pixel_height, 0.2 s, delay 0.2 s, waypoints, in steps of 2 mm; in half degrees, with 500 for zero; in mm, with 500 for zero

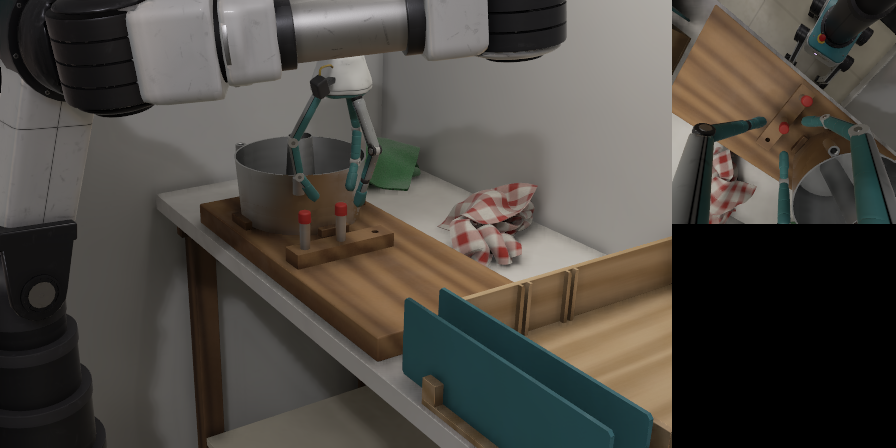R 9 441 1226, 0 100 0, -64 0 77, 62, tips 0 -37 199, 32 19 200, -33 19 200. Camera 1333, 0 37 93, 100 0 0

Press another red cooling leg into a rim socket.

R340205434500500500461t500521500i481489500m519489500
